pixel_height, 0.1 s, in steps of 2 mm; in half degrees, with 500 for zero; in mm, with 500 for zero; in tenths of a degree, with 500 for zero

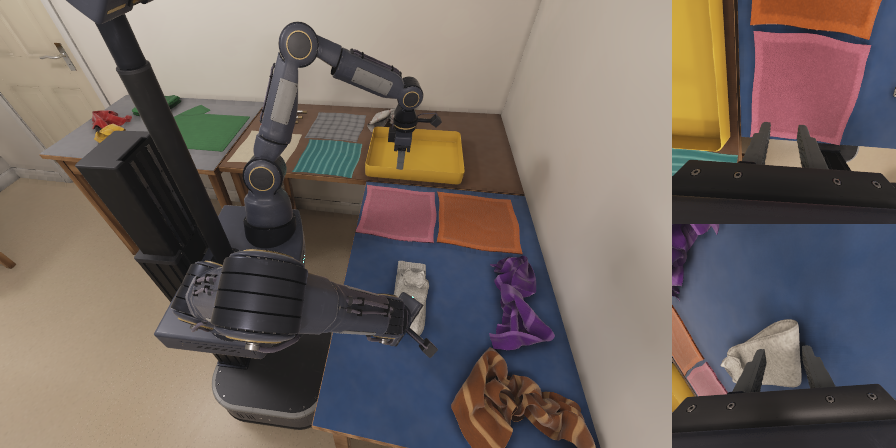R 145 745 373, 35 85 38, -58 52 -62, 45. L 179 609 852, 0 100 0, -20 0 -98, 33. Base. Camera 1589, -3 72 69, 100 5 0

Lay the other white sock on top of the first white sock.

R407321416500500500500 B500500500
